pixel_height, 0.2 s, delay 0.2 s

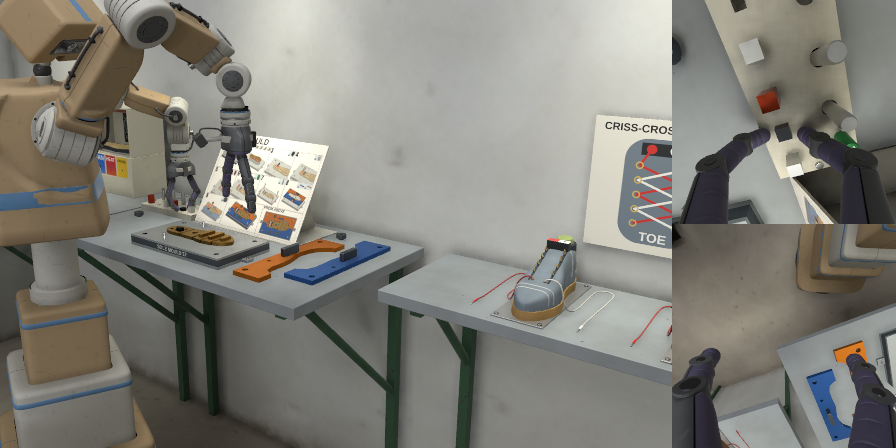R -197 338 1362, 0 100 0, -47 0 88, 126, tips 0 -74 146, 0 74 147. L -485 558 2140, 0 100 1, 80 0 60, 27, tips 0 22 146, 0 -22 146. Base. Camera 593, 0 28 96, 100 0 0

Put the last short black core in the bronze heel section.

R237197255 L182205034500500500473t500475489i500535484 B500500500
